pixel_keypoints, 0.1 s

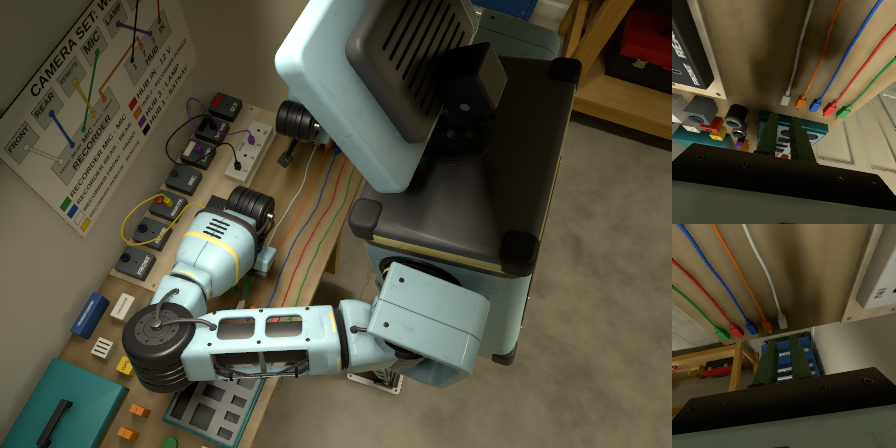R -46 -216 1246, 14 -7 99, -94 -32 12, 17. L -195 136 1081, -19 79 59, 94 32 -12, 17. Base. Camera 1113, 3 -42 -91

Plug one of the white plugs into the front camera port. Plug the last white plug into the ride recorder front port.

R469369520488369516473362516 L412533526412610512396602512 B500500500
